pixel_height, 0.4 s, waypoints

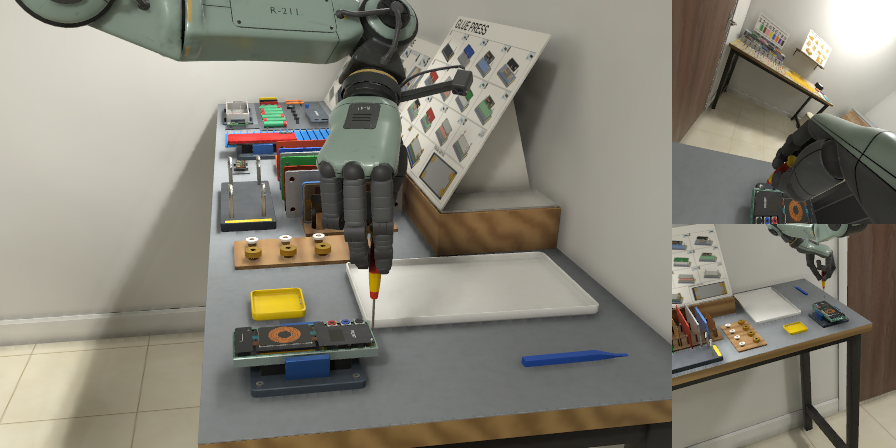R 41 282 668, 1 99 -12, -26 -12 -96, 1, tips 21 45 148, 31 67 151, 8 63 149, -14 50 71. Base. Camera 425, 0 35 94, 100 0 0

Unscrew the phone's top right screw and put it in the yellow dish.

R373261133500500500499t501505499i499494498m500500500r500500500 B500500500
